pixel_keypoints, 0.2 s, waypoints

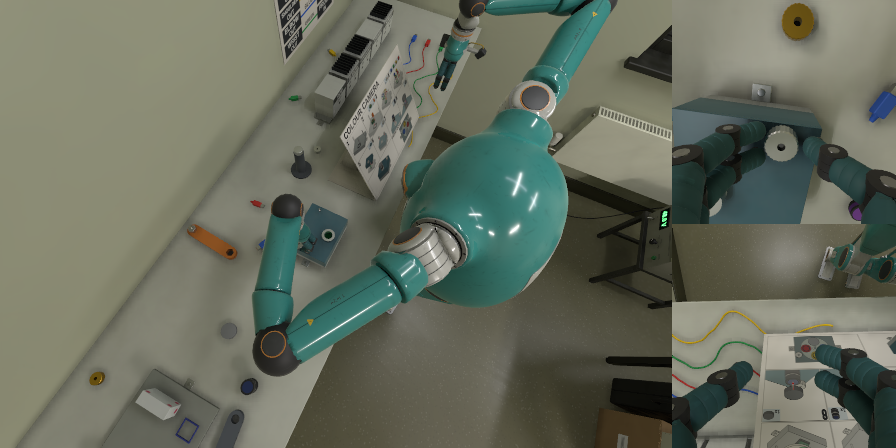R 344 -465 990, -1 40 92, -42 83 -36, 49, tips 0 -34 145, 12 33 147, -12 32 147. L -113 57 928, -1 39 92, -93 -34 13, 29, tips 0 24 146, 12 -23 147, -12 -22 146. Base. Camera 969, 2 -39 -92

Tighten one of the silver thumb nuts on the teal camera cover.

R619230500609271502601295498t500500500i500500499m500500500 L457504500454534490468521509t500500500i500501500m500500500 B500500500
